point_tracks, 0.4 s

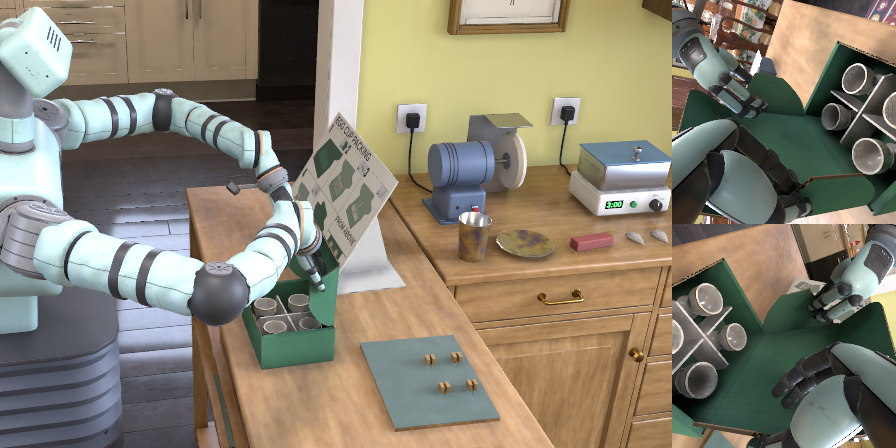R -31 103 1815, 37 82 45, -9 -45 89, 37, tips 13 10 105, 18 59 106, 3 59 106. L -75 29 1946, 36 74 57, -38 -44 81, 0, tips 14 -23 104, 17 -31 101, 4 -34 103. Base. Camera 1106, 5 -89 -46
0: (294.1, 225.8, 1.761)
1: (319.7, 284.7, 1.790)
2: (317.5, 269.9, 1.840)
3: (0.013, 0.010, 0.105)
4: (0.018, 0.059, 0.106)
5: (0.003, 0.059, 0.106)
10: (275.0, 192.7, 1.878)
11: (296.4, 235.1, 1.955)
12: (299.8, 239.6, 1.938)
13: (0.014, -0.023, 0.104)
14: (0.017, -0.031, 0.101)
15: (0.004, -0.034, 0.103)
base: (0.000, 0.000, 0.000)

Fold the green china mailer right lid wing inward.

0: (294.0, 225.1, 1.761)
1: (319.2, 282.7, 1.795)
2: (316.8, 270.3, 1.837)
4: (0.018, 0.050, 0.106)
5: (0.003, 0.049, 0.106)
10: (275.2, 192.8, 1.878)
11: (296.4, 235.2, 1.955)
12: (299.9, 239.7, 1.939)
13: (0.020, -0.058, 0.086)
14: (0.014, -0.013, 0.087)
15: (0.005, -0.023, 0.095)
